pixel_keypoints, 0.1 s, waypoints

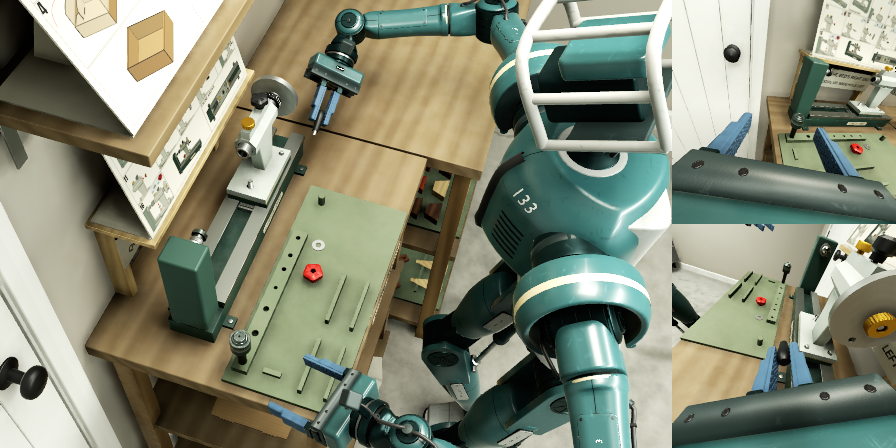R -34 -219 1623, -31 93 -17, -87 -35 -35, 17. L -64 248 1215, -82 -28 49, 54 -66 53, 86. Base. Camera 1324, 4 -59 -80

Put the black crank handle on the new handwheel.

R495253512480330501472323505 L523786500477700500438780500 B500500500
